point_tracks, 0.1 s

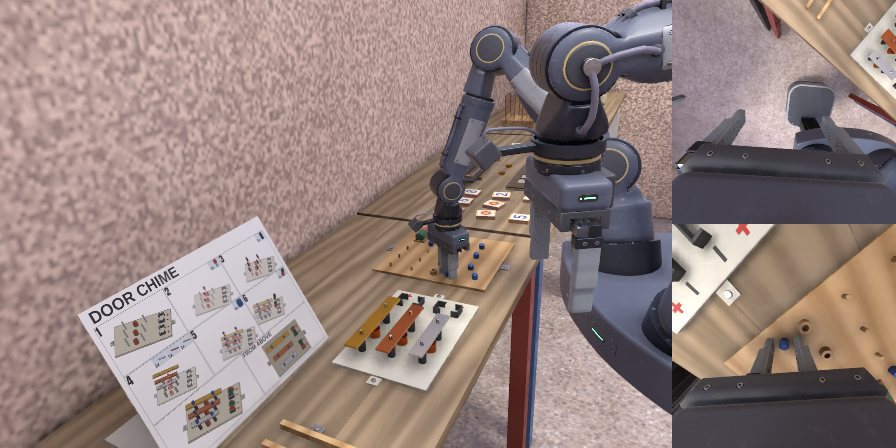R 280 118 1333, 9 92 38, -41 -31 86, 28. L 244 53 587, 9 92 38, 1 -38 92, 110. Base. Camera 651, -9 -92 -38
0: (446.7, 225.9, 1.287)
1: (453.0, 273.9, 1.312)
2: (441.7, 266.6, 1.353)
10: (564.6, 166.1, 0.542)
11: (537.0, 246.3, 0.647)
12: (581.2, 301.7, 0.527)
base: (0.000, 0.000, 0.000)

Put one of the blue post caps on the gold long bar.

0: (446.7, 225.9, 1.287)
1: (450.1, 271.9, 1.323)
2: (444.6, 268.4, 1.342)
10: (564.2, 166.2, 0.542)
11: (536.8, 246.4, 0.647)
12: (581.0, 301.7, 0.527)
